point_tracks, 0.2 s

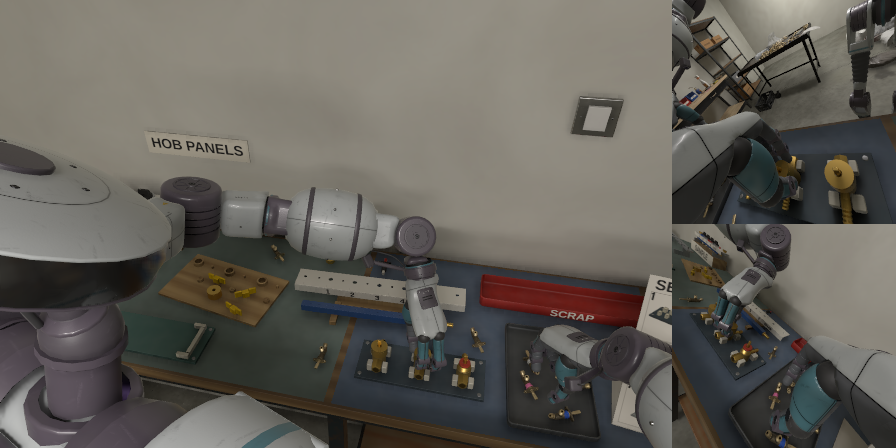R 397 294 1028, -5 75 66, -19 -66 73, 28, tips 21 24 153, 22 91 155, 9 54 93. L 178 271 1140, 4 80 60, -29 -57 77, 24, tips 26 -37 153, 34 -80 154, 9 -83 154. Base. Camera 954, -3 -81 -59
0: (565.9, 339.9, 0.948)
1: (550.8, 389.4, 1.010)
2: (538.8, 367.5, 1.045)
3: (0.021, 0.024, 0.153)
4: (0.022, 0.091, 0.155)
5: (0.009, 0.054, 0.093)
10: (423.1, 311.9, 1.068)
11: (415.4, 344.3, 1.157)
12: (424.0, 359.9, 1.123)
13: (0.026, -0.037, 0.153)
14: (0.034, -0.080, 0.154)
15: (0.009, -0.083, 0.154)
base: (0.000, 0.000, 0.000)

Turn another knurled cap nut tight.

0: (566.2, 340.1, 0.948)
1: (550.9, 389.5, 1.010)
2: (539.1, 367.7, 1.045)
3: (0.021, 0.025, 0.153)
5: (0.009, 0.055, 0.093)
10: (424.4, 312.1, 1.068)
11: (419.0, 346.8, 1.151)
12: (421.7, 357.4, 1.129)
13: (0.020, -0.057, 0.146)
14: (0.033, -0.072, 0.152)
15: (0.008, -0.075, 0.150)
